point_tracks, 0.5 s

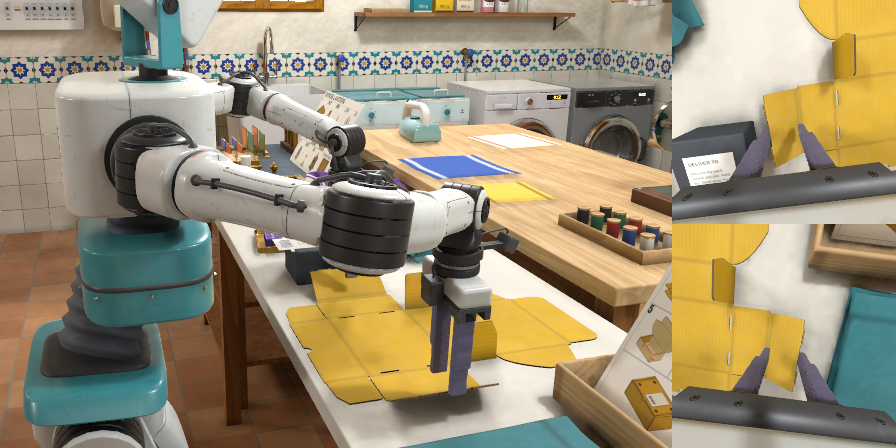R 163 220 1083, -2 94 34, 29 33 -90, 52. L 21 88 1514, 1 97 24, 30 23 -93, 52. Base. Camera 578, 1 -96 -29
0: (452.8, 299.1, 1.043)
1: (436.7, 361.5, 1.116)
2: (457.9, 386.8, 1.051)
10: (345.2, 208.9, 1.485)
11: (351.2, 271.3, 1.480)
12: (340.1, 261.5, 1.547)
base: (0.000, 0.000, 0.000)

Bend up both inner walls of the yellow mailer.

0: (443.2, 272.0, 1.067)
1: (423.2, 325.0, 1.154)
2: (441.6, 353.2, 1.096)
10: (350.9, 200.1, 1.444)
11: (360.2, 263.3, 1.421)
12: (348.8, 259.2, 1.488)
